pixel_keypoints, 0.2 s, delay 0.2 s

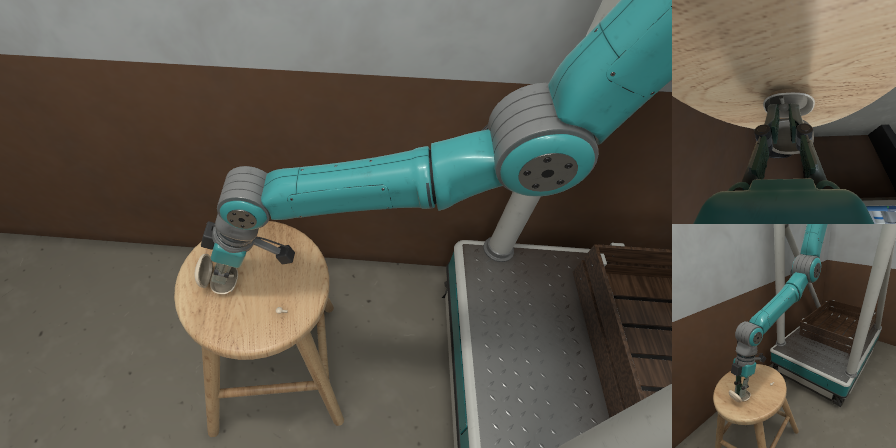R -212 88 856, -35 54 77, -9 80 -60, 13. Camera 1215, 0 -60 -80

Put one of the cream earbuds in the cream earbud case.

R397520500388553505382586495
